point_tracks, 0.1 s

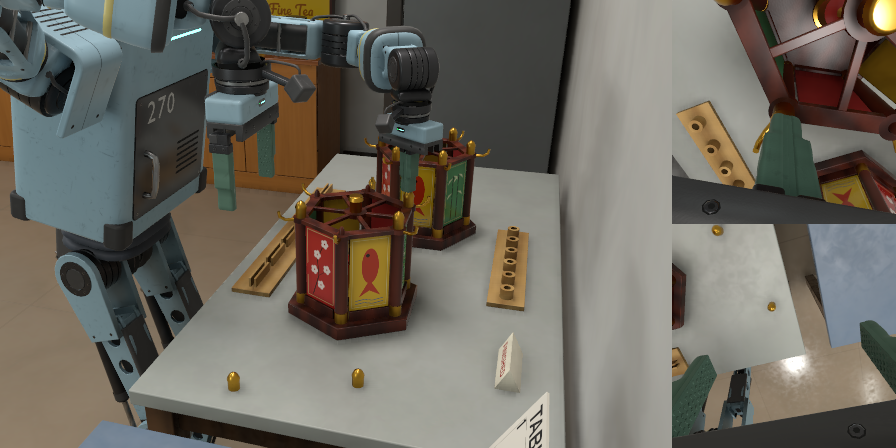R -112 -52 881, 0 91 41, -30 39 -87, 110. L 130 -71 1245, 1 91 41, -64 -31 70, 0. Base. Camera 690, 0 -91 -42
0: (241.9, 88.7, 0.831)
1: (266.8, 165.6, 0.937)
2: (224.4, 200.7, 0.825)
10: (409.9, 118.6, 1.197)
11: (403.5, 182.1, 1.252)
12: (411.5, 185.0, 1.238)
base: (0.000, 0.000, 0.000)

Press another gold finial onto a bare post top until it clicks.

0: (243.0, 87.9, 0.830)
1: (268.2, 164.9, 0.936)
2: (225.8, 200.1, 0.824)
10: (410.5, 118.0, 1.196)
11: (403.5, 181.3, 1.253)
12: (411.5, 184.4, 1.239)
